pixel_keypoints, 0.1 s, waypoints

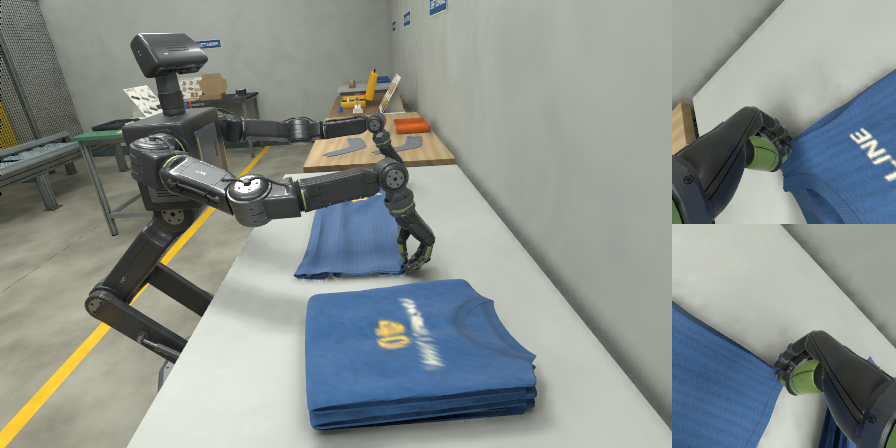R 168 87 924, -25 88 41, 97 25 6, 0, tips 17 45 123, 23 59 126, 3 57 125, -13 51 122, -28 53 109. L 196 -163 1474, -25 87 42, -97 -25 -7, 0, tips 17 -47 121, 22 -61 126, 4 -58 125, -13 -53 122, -27 -55 109. Base. Camera 503, -8 -91 -41

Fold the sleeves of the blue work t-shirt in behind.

R585487500565552500573555500t502525486i497480491m501491495r500500500l500500500 L560390500548434500553436500t501478488i498519493m500509496r500500500l500500500 B500500500
